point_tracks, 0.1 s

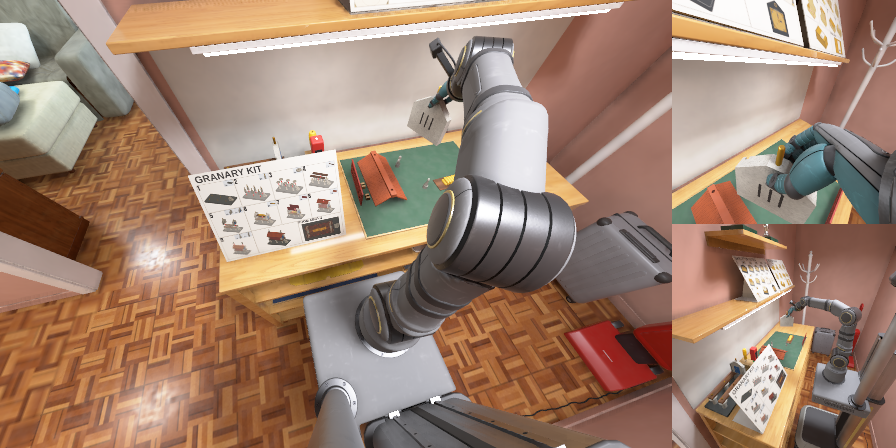R 250 -303 559, -32 5 95, 82 -48 30, 13, tips 13 26 104, 18 51 105, 4 52 105. Base. Head -15 58. Camera 716, 0 -53 -85
0: (480.0, 67.2, 0.445)
1: (430.6, 103.5, 0.554)
2: (439.7, 99.3, 0.564)
3: (0.013, 0.026, 0.104)
4: (0.018, 0.051, 0.105)
5: (0.004, 0.052, 0.105)
base: (0.000, 0.000, 0.000)
head: (-0.261, 1.011)

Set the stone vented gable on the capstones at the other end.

0: (480.1, 66.6, 0.444)
1: (432.5, 102.3, 0.554)
2: (438.0, 99.7, 0.560)
3: (0.015, 0.040, 0.100)
4: (0.018, 0.042, 0.102)
5: (0.004, 0.048, 0.103)
base: (0.000, 0.038, -0.002)
